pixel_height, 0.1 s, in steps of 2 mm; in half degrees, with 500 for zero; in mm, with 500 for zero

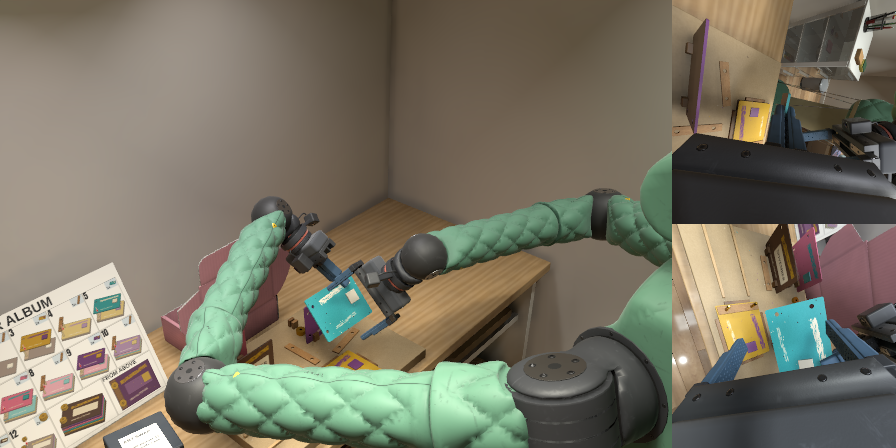R 13 915 1213, -68 72 16, -56 -65 52, 110. L -4 915 1315, 70 69 -18, 54 -68 -49, 2. Camera 1942, -1 51 86, 100 2 0

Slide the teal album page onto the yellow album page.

R349309513 L344286511493500493498
